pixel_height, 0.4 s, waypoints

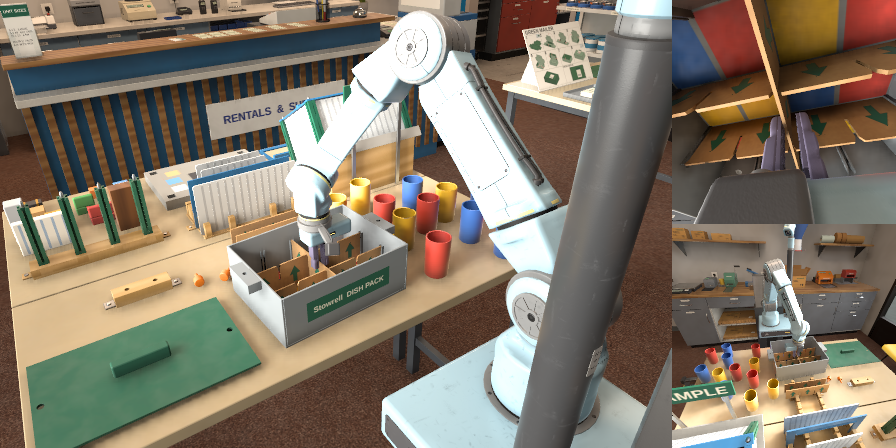R -57 587 869, 0 100 1, 81 -1 58, 13. Base. Camera 661, -1 50 87, 100 3 0

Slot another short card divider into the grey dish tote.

R313232142500534500500 B500500500
